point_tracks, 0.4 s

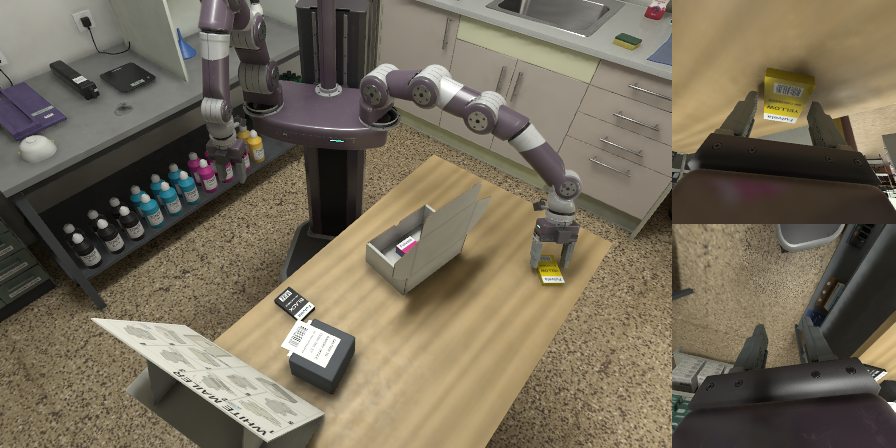R -300 -140 1275, 2 68 74, 98 13 -14, 49. L 583 105 1193, 0 92 40, 100 1 -1, 71. Base. Camera 993, -1 -67 -74
0: (223.9, 141.8, 1.187)
1: (221.1, 173.8, 1.280)
2: (243.5, 176.6, 1.270)
10: (557.1, 221.1, 1.145)
11: (564.8, 261.4, 1.192)
12: (531.5, 261.2, 1.194)
base: (0.000, 0.000, 0.000)

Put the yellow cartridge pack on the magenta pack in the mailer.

0: (223.7, 141.8, 1.187)
1: (221.0, 173.8, 1.280)
2: (243.3, 176.6, 1.270)
10: (556.1, 223.2, 1.149)
11: (562.8, 263.3, 1.196)
12: (532.4, 263.3, 1.197)
